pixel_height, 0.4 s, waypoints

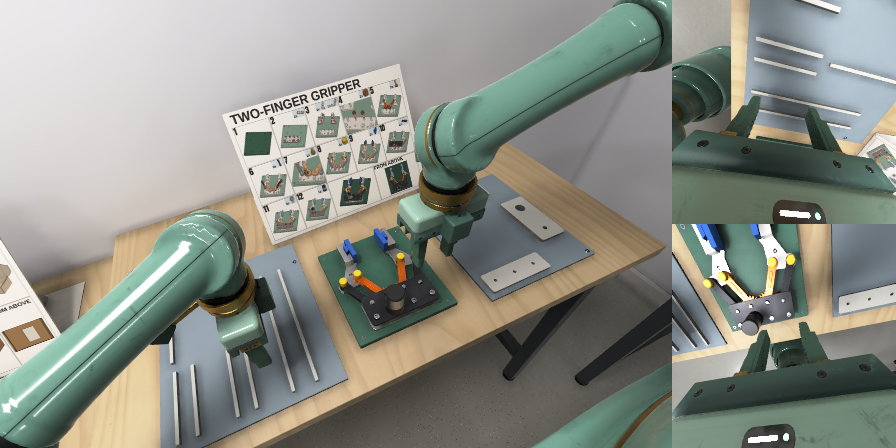R 112 414 320, -1 100 0, 93 1 37, 42. L -166 456 213, 0 100 0, -38 0 92, 64. Base. Camera 556, -7 72 69, 99 10 0

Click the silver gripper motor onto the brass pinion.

R483230134500500499500 L257336100500500500500 B500500500
